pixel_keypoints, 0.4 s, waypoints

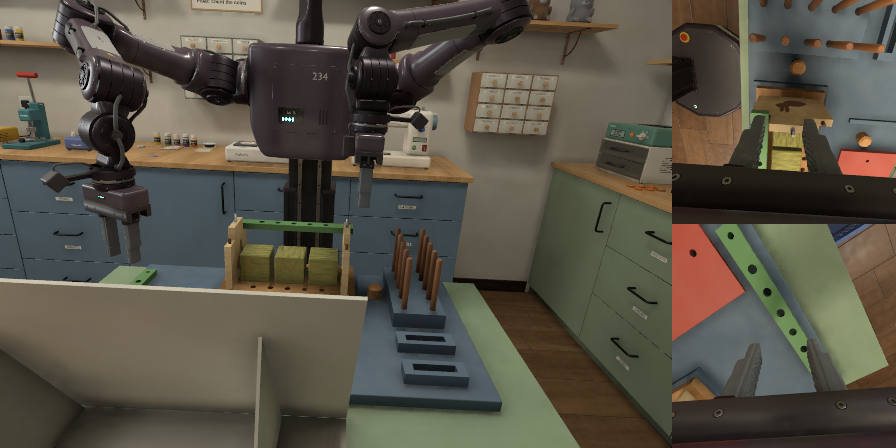R -375 50 705, -5 94 33, -88 -20 43, 44. L 52 -49 743, -6 94 33, -3 33 -94, 36. Base. Camera 409, 5 -94 -33

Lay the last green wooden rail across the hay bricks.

R275488499302586519267583480 L620369452614478452606465455 B500500500
